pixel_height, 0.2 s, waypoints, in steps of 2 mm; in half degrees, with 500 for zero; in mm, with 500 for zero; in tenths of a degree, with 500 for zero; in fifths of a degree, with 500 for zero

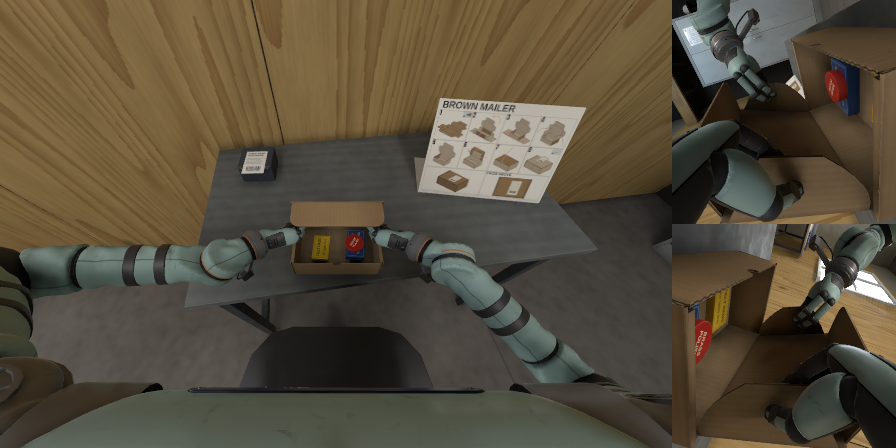R 107 479 318, -13 46 88, -98 -19 -4, 0, tips 14 36 102, 18 46 104, 4 47 104. L -102 478 321, 14 46 87, -98 19 6, 0, tips 14 -35 102, 18 -46 103, 4 -47 104. Base. Head 0 53. Camera 1424, 0 83 55, 100 0 0

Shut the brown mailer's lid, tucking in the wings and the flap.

R376228468511500500500t501511496i499492497m500498499 L295227468512498501501t500488496i499507497m500503499 B500501500 E500500
